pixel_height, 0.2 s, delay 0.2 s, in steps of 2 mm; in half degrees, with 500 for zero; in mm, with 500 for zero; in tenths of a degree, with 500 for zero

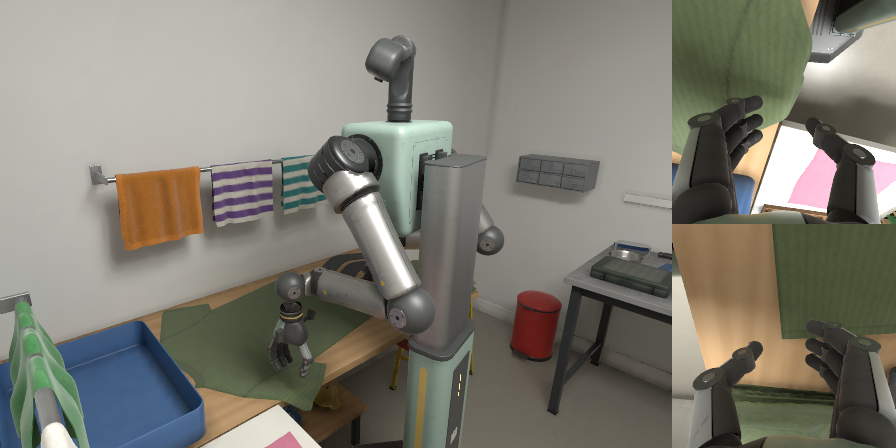R 161 688 1358, 0 100 0, -79 1 61, 50, tips 0 -34 145, 23 33 146, 0 33 146, -23 33 146. L -112 688 919, 0 100 -1, 80 0 -61, 50, tips 0 35 145, 23 -33 147, 0 -33 147, -23 -33 147. Base. Camera 1550, 0 30 95, 100 -1 0

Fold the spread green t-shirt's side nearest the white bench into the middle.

R378291431500500500501t500500500i500500500m500500500r500500500 L292365432500500500501t500501500i500500500m500500500r500500500 B539508488
